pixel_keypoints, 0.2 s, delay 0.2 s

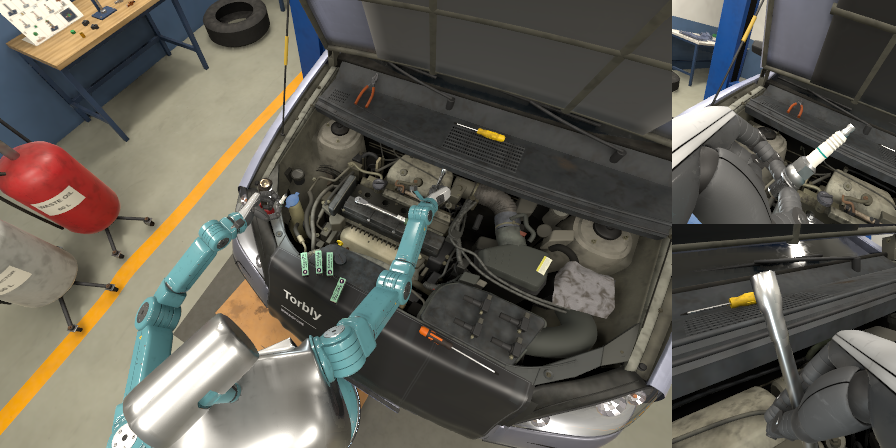R 392 -147 1261, 0 -40 92, 97 -23 -10, 0, tips 10 41 125, 17 47 124, 6 45 61. L -169 -55 998, 90 7 42, 13 90 -42, 2, tips 18 -34 106, 19 -57 108, 7 -45 63. Base. Camera 2006, -7 -48 -88

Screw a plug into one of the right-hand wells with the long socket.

R615473488602455486607454486t503515495i502491497m500500502 L407467500446475502446470498t501494497i501505497m500500500 B500500500
